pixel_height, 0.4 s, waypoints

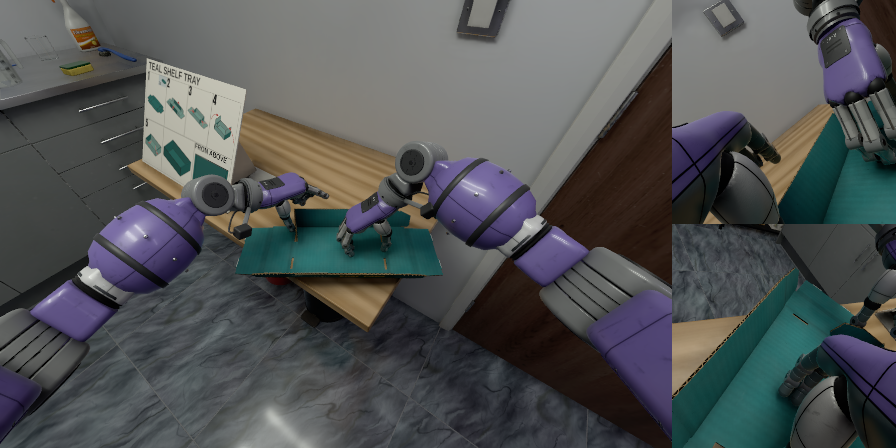R 69 454 365, 14 99 -2, -99 14 0, 56, tips 15 11 125, 21 83 125, 4 82 125, -12 83 122. L -63 414 442, 36 89 27, -71 45 -54, 64, tips 14 7 124, 15 -100 125, 6 -44 74, -10 -40 66. Base. Head 0 46. Camera 476, 0 72 70, 100 0 0

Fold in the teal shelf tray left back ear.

R366252008499500496510t500500499i500508501m499511502r500500500 L323204059500500500499t503499500i500500500m500500500r500500500 B500500500
